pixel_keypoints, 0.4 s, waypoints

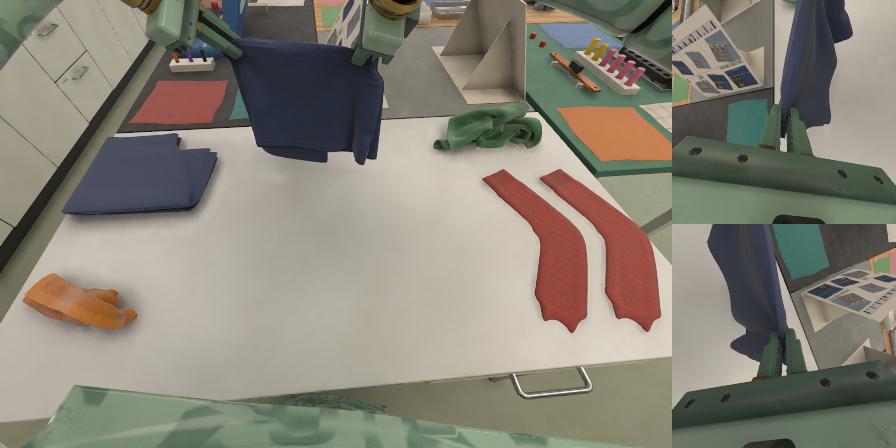R 40 -282 447, -23 -3 97, 11 -99 0, 7. L -176 -306 466, 56 7 83, -13 99 0, 9. Base. Head 5 55. Camera 1323, 0 -57 -82

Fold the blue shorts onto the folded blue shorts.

R554157497522253498524233498 L320153497397243498398223498 B505604541
